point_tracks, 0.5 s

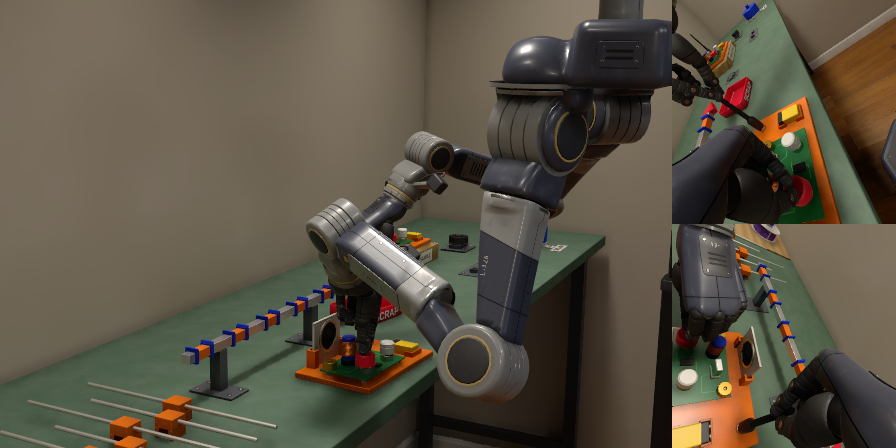R 59 89 1631, 0 98 19, -95 6 -30, 0, tips 8 38 124, 19 47 124, 6 45 70, -9 42 62, -22 40 57. L 46 190 1480, -1 98 19, -30 18 -94, 0, tips 16 -39 124, 17 -54 125, 7 -44 74, -10 -41 66, -22 -39 60. Base. Camera 533, 1 -98 -19
0: (369.5, 206.1, 1.608)
1: (374.2, 273.7, 1.634)
2: (363.4, 274.6, 1.628)
3: (0.008, 0.038, 0.124)
4: (0.019, 0.047, 0.124)
5: (0.006, 0.045, 0.070)
6: (-0.009, 0.042, 0.062)
7: (-0.022, 0.040, 0.057)
10: (365.9, 269.6, 1.456)
11: (362.7, 345.5, 1.470)
12: (366.1, 341.7, 1.489)
13: (0.016, -0.039, 0.124)
14: (0.017, -0.054, 0.125)
15: (0.007, -0.044, 0.074)
16: (-0.010, -0.041, 0.066)
17: (-0.022, -0.039, 0.060)
base: (0.000, 0.000, 0.000)

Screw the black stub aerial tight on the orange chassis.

0: (369.0, 205.9, 1.610)
1: (373.5, 273.4, 1.636)
2: (362.7, 274.2, 1.630)
3: (0.022, 0.056, 0.117)
4: (0.019, 0.036, 0.119)
5: (0.006, 0.045, 0.069)
6: (-0.009, 0.042, 0.063)
7: (-0.021, 0.040, 0.057)
10: (365.4, 277.7, 1.459)
11: (362.6, 353.7, 1.472)
12: (366.4, 349.2, 1.493)
13: (0.017, -0.034, 0.125)
14: (0.015, -0.059, 0.126)
15: (0.007, -0.043, 0.074)
